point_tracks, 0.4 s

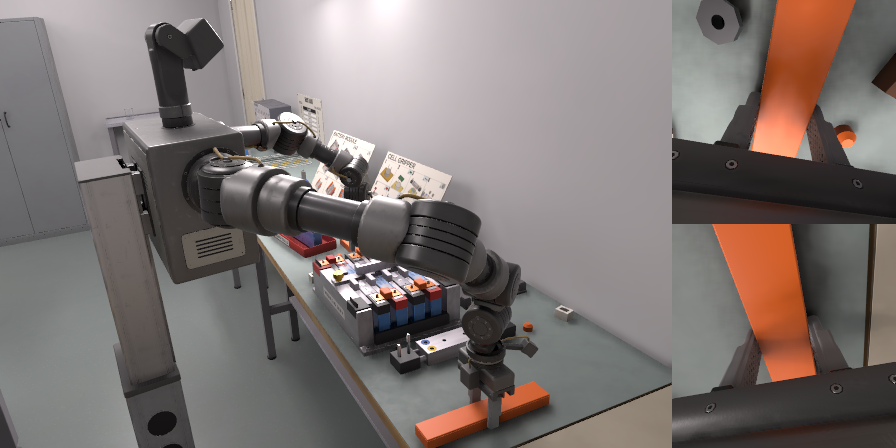R 284 362 1012, 7 93 35, 37 30 -88, 45. L 84 94 1753, 7 93 36, -93 19 -31, 45. Base. Camera 726, -8 -93 -36
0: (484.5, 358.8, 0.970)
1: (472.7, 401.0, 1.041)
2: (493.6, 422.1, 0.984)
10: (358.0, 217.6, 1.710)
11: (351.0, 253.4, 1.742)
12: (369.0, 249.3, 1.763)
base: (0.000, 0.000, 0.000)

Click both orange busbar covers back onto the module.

0: (483.4, 322.4, 0.949)
1: (473.9, 370.1, 1.014)
2: (490.3, 385.2, 0.970)
10: (356.6, 195.9, 1.682)
11: (351.7, 232.2, 1.717)
12: (365.9, 229.1, 1.733)
